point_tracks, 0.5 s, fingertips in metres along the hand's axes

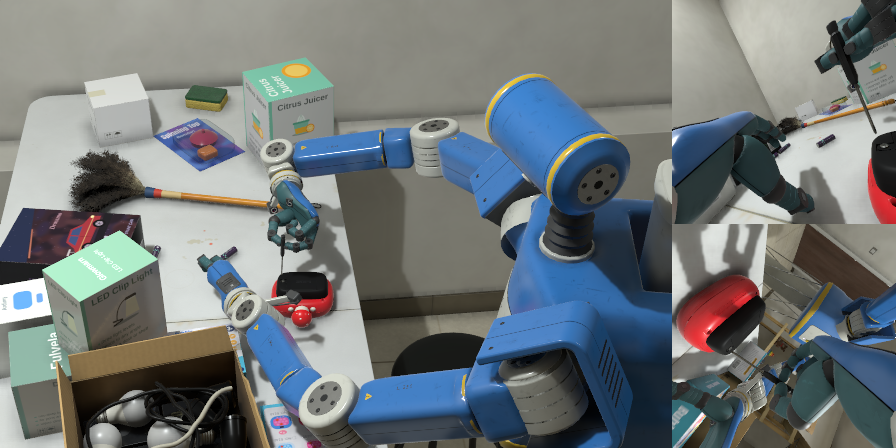R -101 42 1965, -43 66 -62, 90 28 -34, 0, tips 18 36 107, 21 54 108, 7 45 62. L -214 119 2018, -14 22 97, 60 80 -9, 85, tips 15 3 124, 21 -97 125, 4 -97 125. Base. Camera 1363, 0 -80 -60
0: (309.6, 204.2, 2.039)
1: (276.3, 244.0, 1.968)
2: (285.7, 247.0, 1.961)
3 thumb: (0.018, 0.036, 0.107)
4 index: (0.021, 0.054, 0.108)
5 middle: (0.007, 0.045, 0.062)
10: (227.0, 273.8, 1.902)
11: (240.3, 306.3, 2.013)
12: (208.4, 262.8, 2.023)
13 thumb: (0.015, 0.003, 0.124)
14 index: (0.021, -0.097, 0.125)
15 middle: (0.004, -0.097, 0.125)
base: (0.000, 0.000, 0.000)

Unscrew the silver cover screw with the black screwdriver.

0: (335.0, 219.3, 1.997)
1: (276.6, 241.4, 1.972)
2: (281.1, 247.5, 1.957)
3 thumb: (0.018, 0.041, 0.105)
4 index: (0.020, 0.049, 0.104)
5 middle: (0.007, 0.045, 0.063)
10: (227.2, 273.8, 1.902)
11: (240.5, 306.3, 2.013)
12: (208.6, 262.7, 2.023)
